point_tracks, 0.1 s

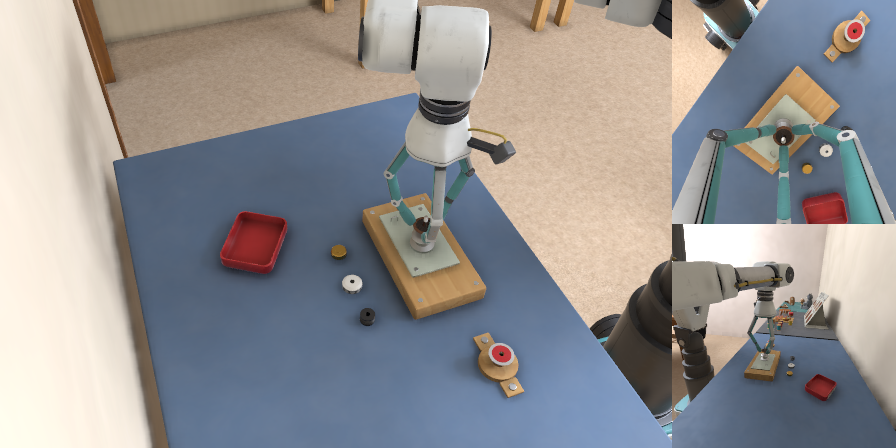R 127 0 914, 0 67 75, -86 39 -35, 28, tips 0 -20 199, 17 10 199, -18 10 199. Camera 759, 0 -67 -75
0: (434.0, 160.4, 0.825)
1: (437.5, 216.5, 0.922)
2: (410.5, 229.3, 0.906)
3: (0.000, -0.020, 0.199)
4: (0.017, 0.010, 0.199)
5: (-0.018, 0.010, 0.199)

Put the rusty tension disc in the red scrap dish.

0: (435.8, 141.0, 0.800)
1: (434.9, 202.7, 0.895)
2: (416.0, 211.5, 0.884)
3: (0.000, -0.009, 0.196)
4: (0.006, 0.003, 0.195)
5: (-0.005, 0.002, 0.195)
